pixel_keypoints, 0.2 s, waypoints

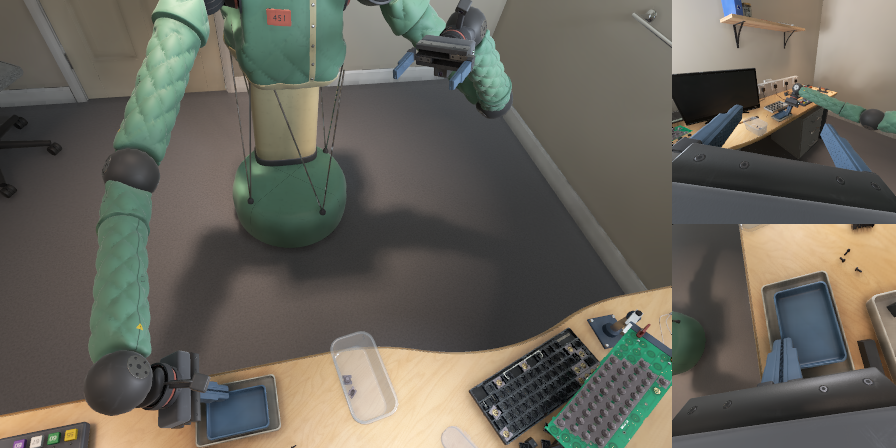R -215 315 740, 48 41 78, 22 80 -56, 2. L 177 -293 792, -55 69 -47, -82 -34 46, 110. Camera 822, 8 -59 -81

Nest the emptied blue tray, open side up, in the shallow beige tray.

R332742501384737504385764497 L612236500558272500618288500
